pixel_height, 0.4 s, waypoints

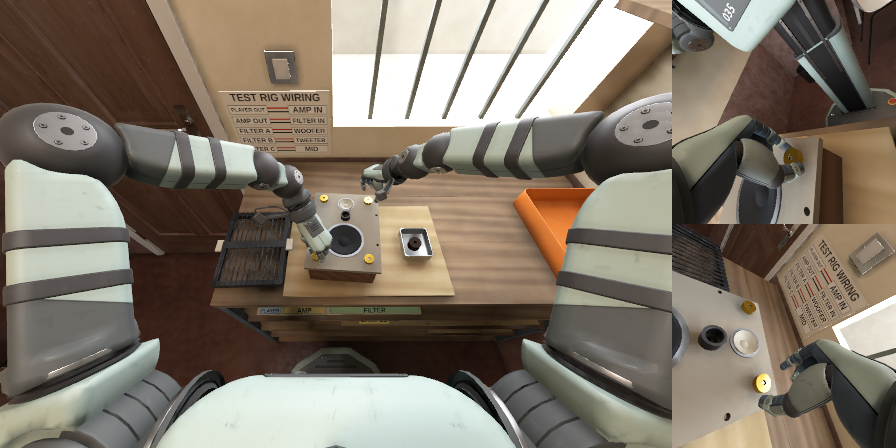R 100 486 447, 0 100 1, -57 -1 82, 28, tips 12 12 105, 12 67 105, 5 36 62, -8 34 56. L -49 511 259, -1 100 -1, -67 0 74, 10, tips 13 -23 104, 13 -54 105, 5 -37 53, -8 -36 47. Base. Head 0 55. Camera 635, 0 82 57, 100 0 0

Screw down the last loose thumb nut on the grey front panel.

R368198129500500500485t500511500i500489500m499500501r500500500 L316254125500500500490t497487496i502513496m500499501r500501501 B500500500
